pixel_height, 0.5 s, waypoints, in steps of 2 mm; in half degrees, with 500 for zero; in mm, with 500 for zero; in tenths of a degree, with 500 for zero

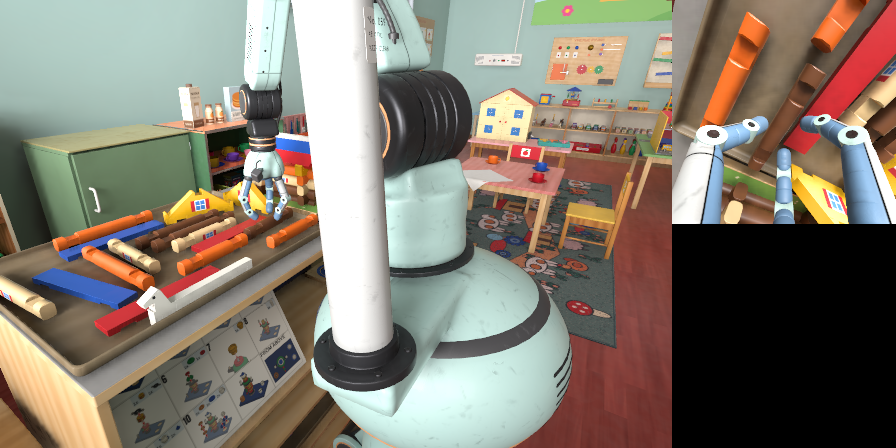R -161 331 840, 0 100 0, -87 0 49, 43, tips 0 -29 147, 25 15 147, -26 15 147. Base. Camera 1197, 0 40 92, 100 -1 0

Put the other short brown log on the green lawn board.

R267217425500500500501t500500500i500500500m500500500 B500500500
